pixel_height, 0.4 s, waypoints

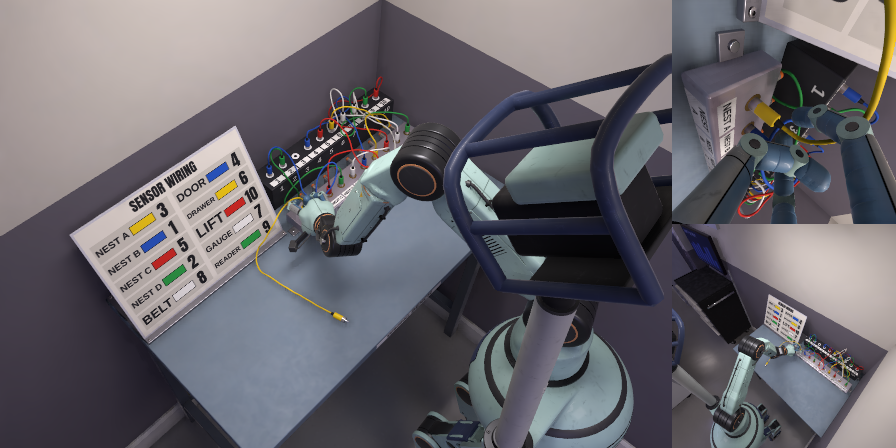R -76 1170 930, -37 50 78, -19 -87 46, 26, tips 0 28 100, 15 8 146, -15 8 147. Base. Camera 1240, 0 80 60, 100 0 0

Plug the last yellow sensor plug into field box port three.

R306209073500500500499t500500502i500500500m500500500
